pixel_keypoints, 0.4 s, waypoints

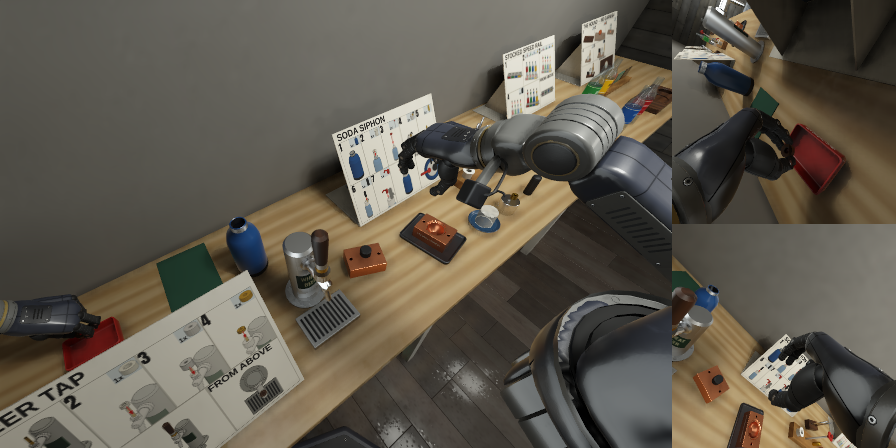R 152 -82 525, -3 37 93, -67 -70 26, 48, tips 15 15 125, 23 78 125, 6 78 125, -10 40 66, -21 39 60. L -562 238 649, -17 51 84, -95 16 -29, 14, tips 15 -31 125, 24 -60 125, 6 -60 125, -11 -43 56, -22 -42 51. Base. Head -17 49. Camera 726, 0 -66 -75

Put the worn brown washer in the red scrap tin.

R609364500599451499569410501t500500500i500500500m500500500r500500500l500500500 L214645519244665519254661513t502489497i499506498m500504498r500500500l501501501 B500500500 E501500
